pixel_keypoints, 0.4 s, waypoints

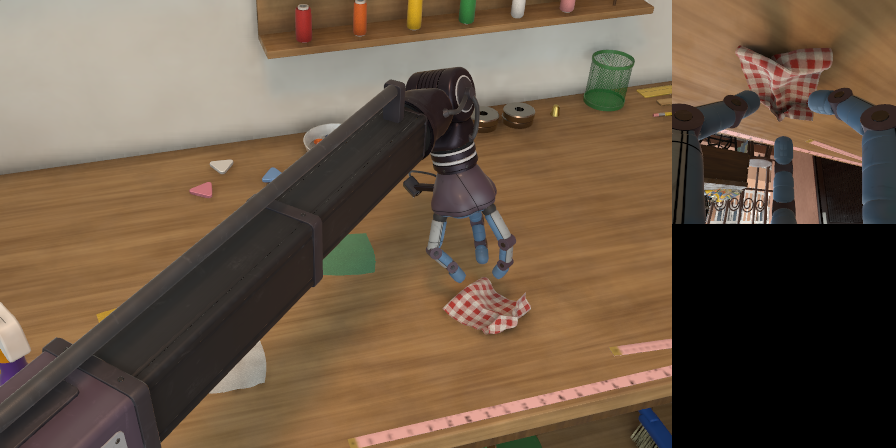R 200 57 1095, 27 90 35, 93 -33 14, 46, tips 0 -31 146, 27 16 146, -27 15 147. Camera 1580, 0 -80 -60

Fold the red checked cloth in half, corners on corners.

R628448497633576493653554507t500509500i493496500m509495500
